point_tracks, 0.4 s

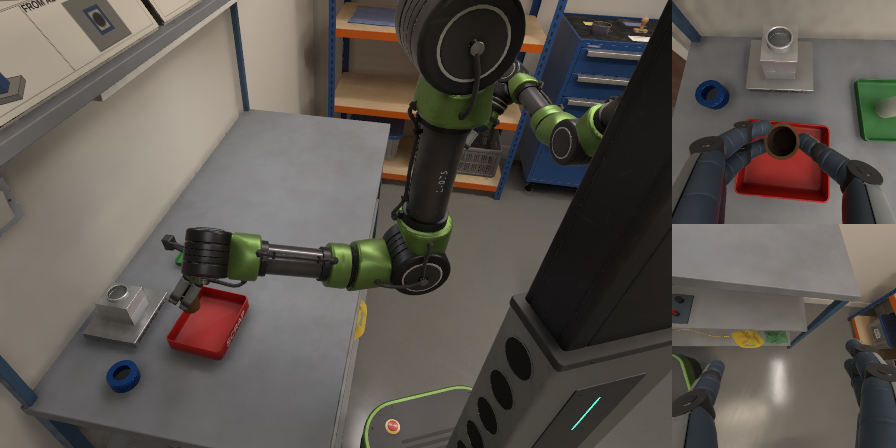R 362 -261 1324, -54 39 74, 16 -82 55, 126, tips 0 -75 146, 12 74 147, -12 74 147. L -298 135 870, -51 59 63, 24 -60 76, 26, tips 0 21 143, 12 -22 145, -12 -23 146. Base. Camera 796, 2 -75 -66
0: (484.5, 115.5, 1.234)
1: (452.9, 155.6, 1.284)
2: (453.4, 121.4, 1.363)
3: (0.000, -0.075, 0.146)
4: (0.012, 0.074, 0.147)
5: (-0.012, 0.074, 0.147)
10: (206.2, 257.8, 0.794)
11: (192.6, 281.7, 0.887)
12: (181.2, 298.4, 0.852)
13: (0.000, 0.021, 0.143)
14: (0.012, -0.022, 0.145)
15: (-0.012, -0.023, 0.146)
base: (0.000, 0.000, 0.000)

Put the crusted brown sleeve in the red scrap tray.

0: (484.6, 115.6, 1.234)
1: (453.0, 155.5, 1.284)
2: (453.4, 121.4, 1.363)
10: (216.2, 262.8, 0.799)
11: (201.3, 288.5, 0.888)
12: (193.3, 299.8, 0.864)
13: (0.000, 0.005, 0.138)
14: (0.012, -0.007, 0.140)
15: (-0.012, -0.008, 0.141)
